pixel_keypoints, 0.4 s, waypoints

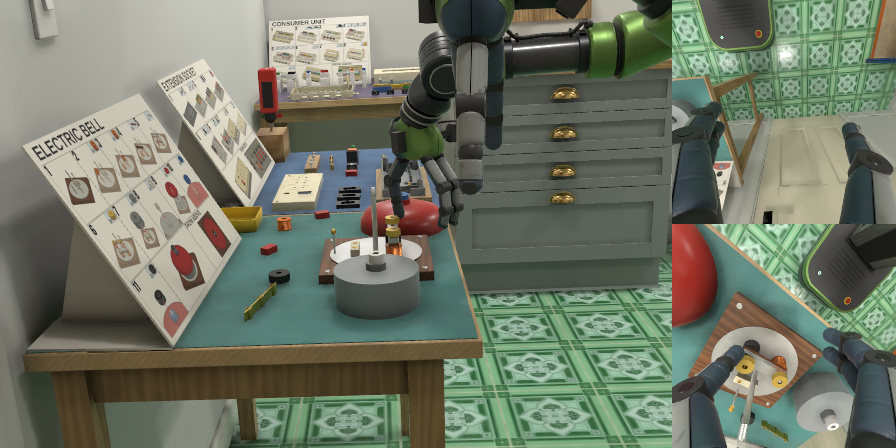R 134 -17 1230, 11 97 23, 64 11 -76, 87, tips 0 -53 145, 12 50 147, -12 51 147. L 111 -58 635, 6 95 29, -21 30 -93, 126, tips 0 75 145, 12 -74 147, -12 -74 147. Base. Camera 1255, -6 -95 -30

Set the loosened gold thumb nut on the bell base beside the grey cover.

R579368500563478498610488502t500507501i500497500m500496500 L639157499 B500500500
